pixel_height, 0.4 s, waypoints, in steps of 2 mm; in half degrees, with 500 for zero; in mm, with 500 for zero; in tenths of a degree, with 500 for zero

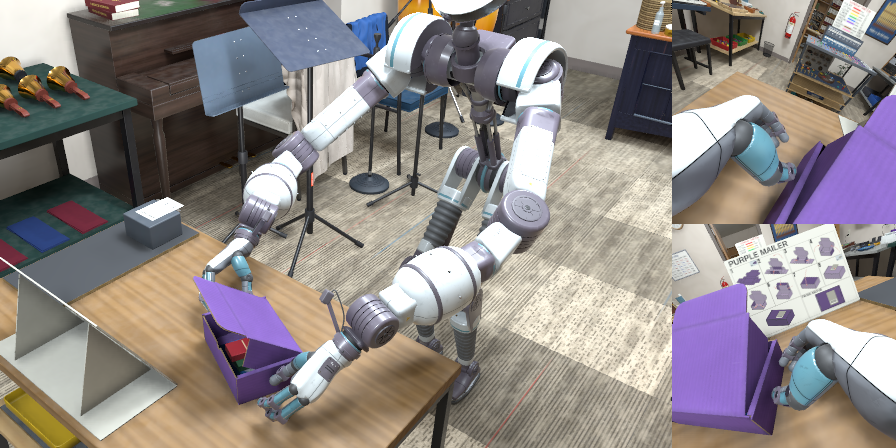R -225 988 1238, 26 67 -70, -94 0 -35, 40, tips 21 28 153, 30 88 155, 6 88 154. L -106 988 963, -71 65 25, 22 -13 97, 40, tips 22 -28 153, 30 -88 155, 6 -89 155. Base. Camera 1841, 1 52 85, 100 -2 0

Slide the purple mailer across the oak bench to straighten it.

R233307426500500500501t500500500i500500500m500500500 L270387426500500500501t500501500m500500500 B500500500
